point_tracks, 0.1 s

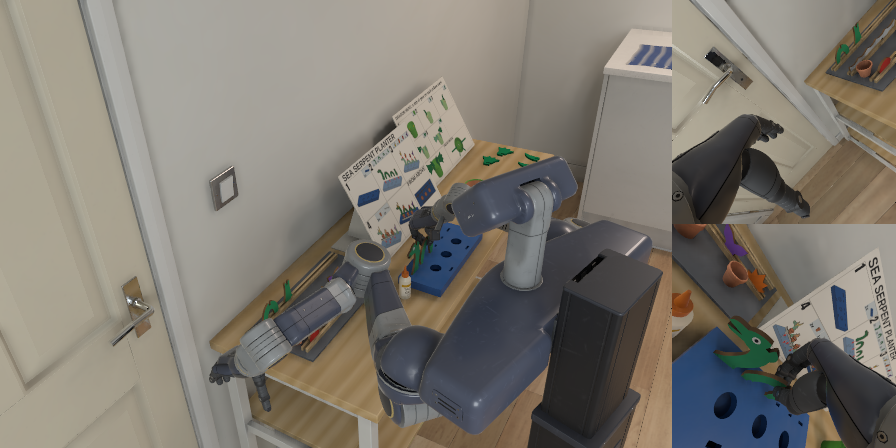R 259 49 1801, 23 62 75, -85 -25 46, 1, tips 15 37 124, 23 54 125, 7 54 125, -10 43 56, -22 42 51. L -174 327 1234, 5 84 55, 69 37 -63, 96, tips 15 12 123, 21 -106 124, 4 -106 125, -13 -107 122, -28 -104 102. Base. Camera 1891, -5 -83 -55
0: (419.3, 213.8, 1.711)
1: (428.1, 241.0, 1.796)
2: (421.3, 239.1, 1.806)
3: (0.015, 0.037, 0.124)
4: (0.023, 0.054, 0.125)
5: (0.007, 0.054, 0.125)
6: (-0.010, 0.043, 0.056)
7: (-0.022, 0.042, 0.051)
10: (239.1, 343.8, 1.168)
11: (265.4, 404.2, 1.198)
12: (230.2, 372.9, 1.270)
13: (0.015, 0.012, 0.123)
14: (0.021, -0.106, 0.124)
15: (0.004, -0.106, 0.125)
16: (-0.013, -0.107, 0.122)
17: (-0.028, -0.104, 0.102)
base: (0.000, 0.000, 0.000)

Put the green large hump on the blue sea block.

0: (419.4, 215.1, 1.714)
1: (428.0, 242.1, 1.799)
2: (421.6, 240.3, 1.808)
3: (0.016, 0.051, 0.119)
4: (0.022, 0.048, 0.123)
5: (0.006, 0.048, 0.122)
7: (-0.021, 0.042, 0.051)
10: (239.1, 343.7, 1.168)
11: (265.5, 404.1, 1.197)
12: (230.3, 372.9, 1.270)
